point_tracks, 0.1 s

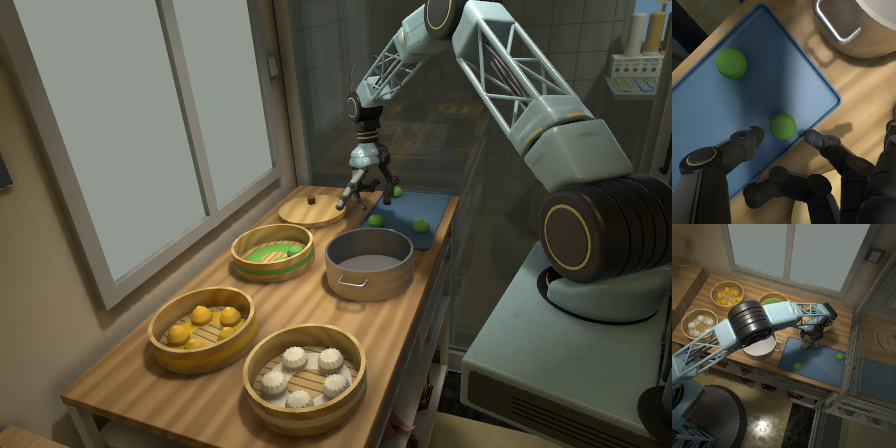R 117 -70 1387, 13 96 26, -92 22 -34, 54, tips 0 -39 176, 30 126 156, 0 39 178, -30 -25 119. Camera 654, -8 -89 -45
0: (369.6, 159.8, 1.357)
1: (385.1, 197.2, 1.400)
2: (362.9, 202.2, 1.375)
3: (0.000, -0.039, 0.176)
4: (0.030, 0.126, 0.156)
5: (0.000, 0.039, 0.178)
6: (-0.030, -0.025, 0.119)

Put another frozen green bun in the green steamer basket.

0: (369.6, 163.3, 1.363)
1: (385.0, 200.5, 1.406)
2: (363.0, 205.5, 1.381)
4: (0.030, 0.125, 0.156)
